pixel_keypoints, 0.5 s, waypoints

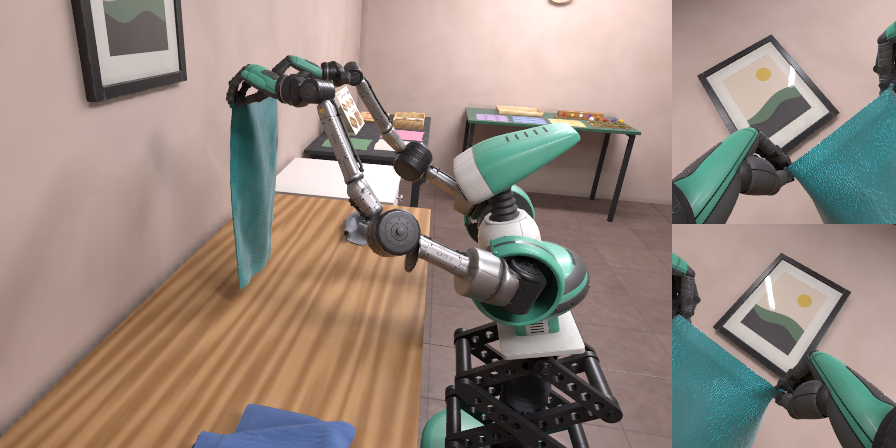R -169 -374 1349, -81 57 15, -58 -72 -37, 0, tips 15 45 124, 23 53 127, 4 44 122, -12 47 122, -28 49 109. L -222 -287 1141, -71 41 58, 52 86 3, 0, tips 16 -42 125, 22 -53 126, 5 -50 125, -12 -47 122, -28 -49 110. Base. Camera 1540, 3 -92 -39

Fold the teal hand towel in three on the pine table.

R457263514422300508418290508t506535480i496475488m501497498r500500500l500500500 L417284512385324511381312510t505461478i496525488m499510495r500499500l500500500 B500500500
